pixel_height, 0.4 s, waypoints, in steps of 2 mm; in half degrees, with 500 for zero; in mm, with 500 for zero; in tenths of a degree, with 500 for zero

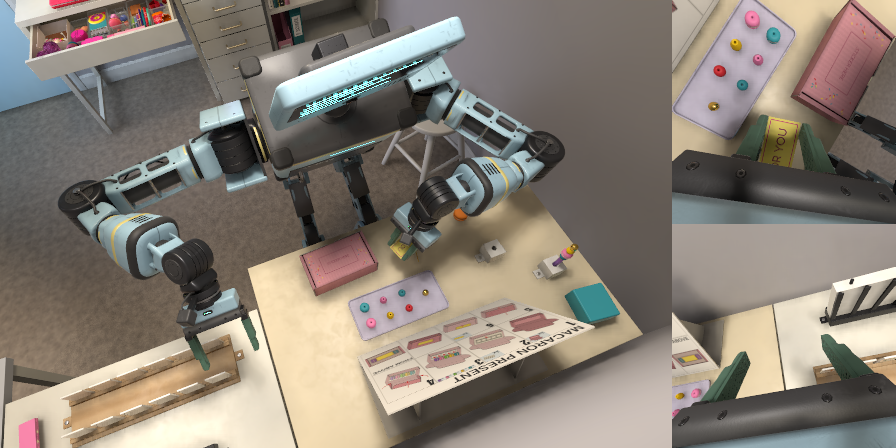R -262 793 145, 27 67 -69, -94 2 -35, 94. L 110 904 421, -32 94 -14, -64 -11 76, 42. Base. Camera 1752, -5 87 48, 100 6 0

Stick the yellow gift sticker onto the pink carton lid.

R229352480 L338232419486530502499
